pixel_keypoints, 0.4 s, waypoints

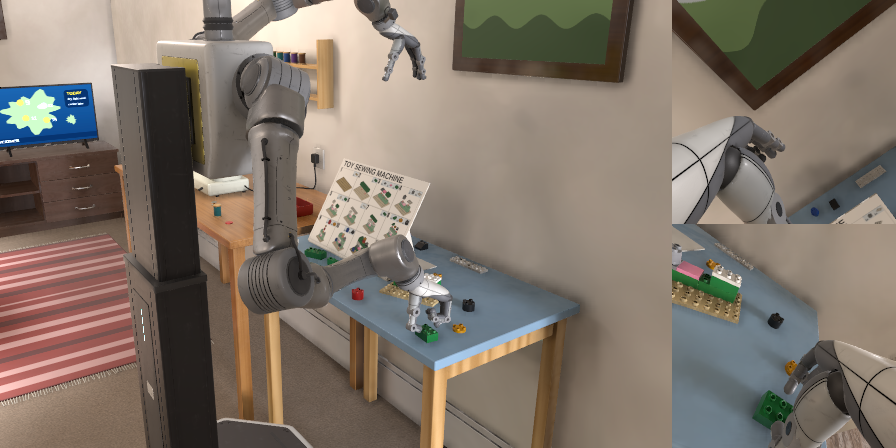R 212 241 1409, 1 95 31, 90 -14 41, 21, tips 15 24 122, 17 76 123, 7 47 80, -11 43 71. L 192 -413 1701, 0 95 31, -83 17 -53, 104, tips 9 10 133, 25 -112 135, 6 -113 135, -11 -113 131. Base. Camera 687, -1 -95 -31

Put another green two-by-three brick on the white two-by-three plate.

R592591503584664504596660502t500504500i500496500m500500500r500500500 L569211500 B500500500
